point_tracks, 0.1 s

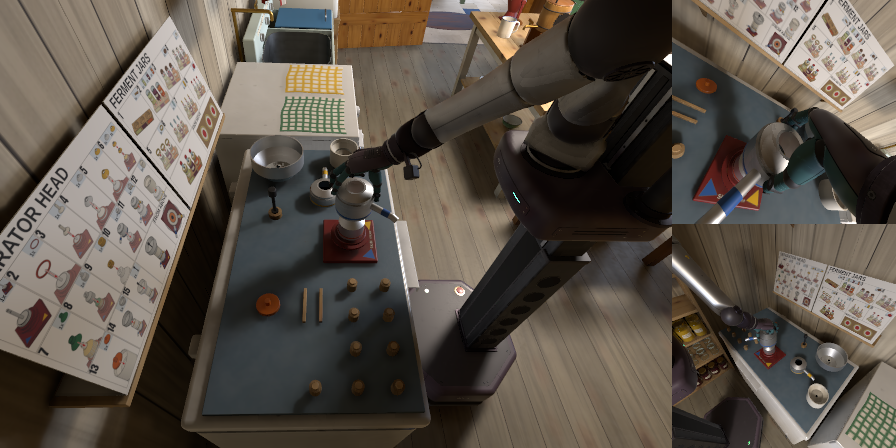R 47 -76 837, -16 62 77, -98 -21 -3, 89, tips 15 -7 124, 23 98 126, 6 97 126, -10 43 56, -22 42 51. Base. Camera 801, 4 -64 -77
0: (365.1, 153.9, 0.745)
1: (375.8, 196.6, 0.839)
2: (332.3, 187.2, 0.836)
3: (0.015, -0.007, 0.124)
4: (0.023, 0.098, 0.126)
5: (0.006, 0.097, 0.126)
6: (-0.010, 0.043, 0.056)
7: (-0.022, 0.042, 0.051)
base: (0.000, 0.000, 0.000)

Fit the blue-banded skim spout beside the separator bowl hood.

0: (363.1, 167.7, 0.768)
1: (370.6, 208.6, 0.859)
2: (335.2, 196.4, 0.866)
3: (0.016, 0.031, 0.125)
4: (0.021, 0.075, 0.128)
5: (0.006, 0.079, 0.124)
6: (-0.010, 0.044, 0.056)
7: (-0.022, 0.042, 0.050)
